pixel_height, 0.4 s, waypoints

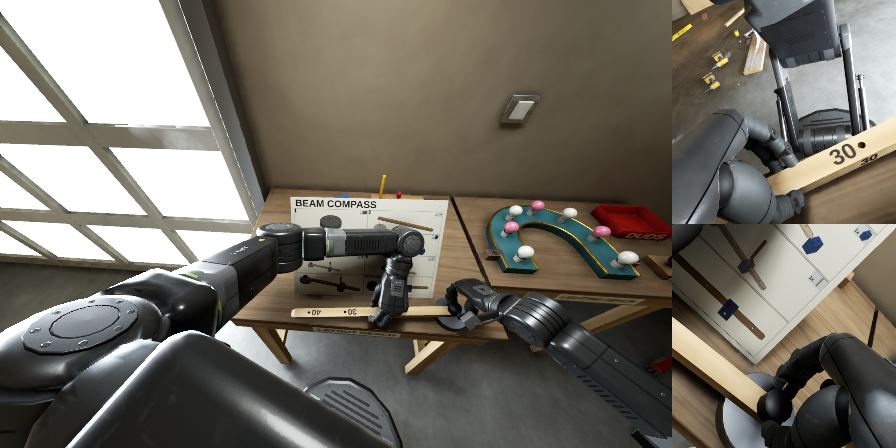R 325 599 248, 0 100 0, -13 0 99, 28, tips 15 23 124, 24 66 126, 6 66 126, -10 40 66, -21 39 60. L 104 621 244, -28 96 -1, 1 1 100, 18, tips 15 -30 124, 24 -63 125, 6 -63 125, -10 -43 56, -22 -42 51. Base. Head 25 47. Camera 657, 0 73 68, 100 0 0

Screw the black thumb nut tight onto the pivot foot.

R455307055500521500480t504538486i498483493m499484492r500500496l501500496 L373311036500500500485t504475491i498512496m500510496r500501500l500500500 B500500500
